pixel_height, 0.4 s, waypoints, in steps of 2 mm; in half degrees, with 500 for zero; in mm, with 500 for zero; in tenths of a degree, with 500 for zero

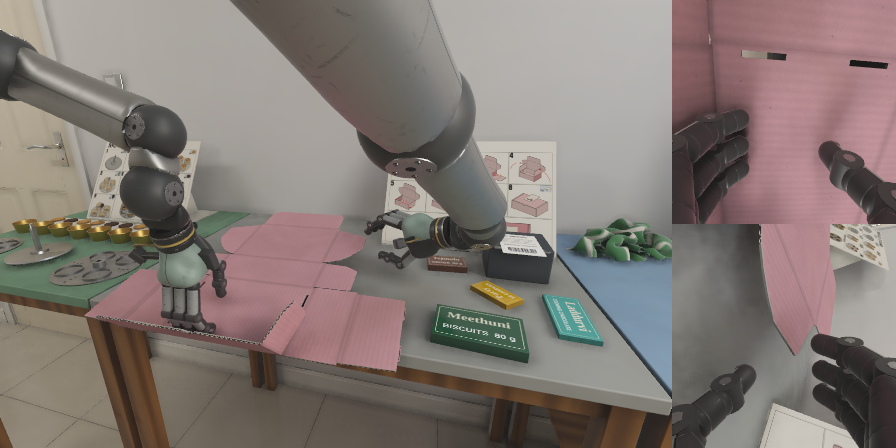R 95 273 706, -66 35 66, -25 -94 25, 44, tips 0 -32 145, 23 30 146, 0 30 146, -23 30 147. L -230 315 517, 9 95 31, 25 -32 91, 55, tips 0 37 145, 23 -36 147, 0 -36 146, -23 -36 146. Base. Camera 1121, -1 31 95, 100 2 0

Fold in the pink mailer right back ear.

R353243418500500500501t500500500i500500500m500500499r500500500 L208306402500500500501t500500500i500500500m500499500r500498501 B500500500
